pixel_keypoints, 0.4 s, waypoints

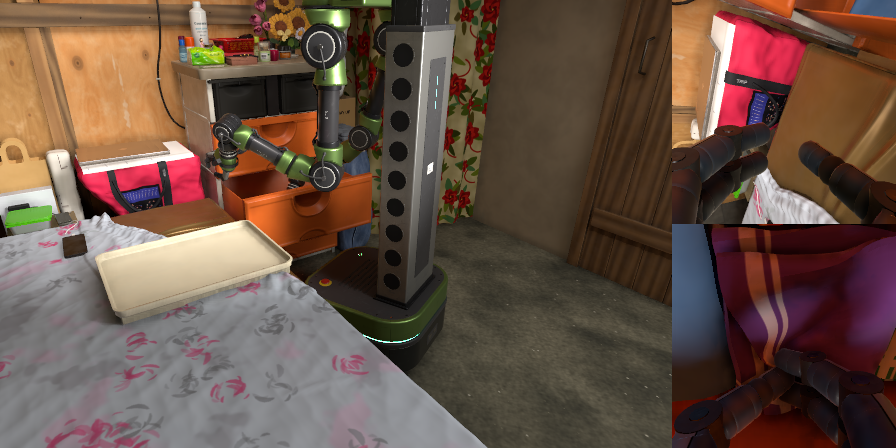R -159 -4 2061, 24 92 29, 82 -36 45, 0, tips 0 -2 143, 12 2 146, -12 0 145. L -434 -196 1649, -55 20 81, 45 89 9, 20, tips 0 19 146, 12 -18 146, -12 -18 146. Base. Camera 1192, 0 -91 -41

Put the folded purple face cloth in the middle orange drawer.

R455460499461498499464496499t500514491i500487492m500489493 L390401500380422500377411500t500500500i500500500m500500500 B500500500
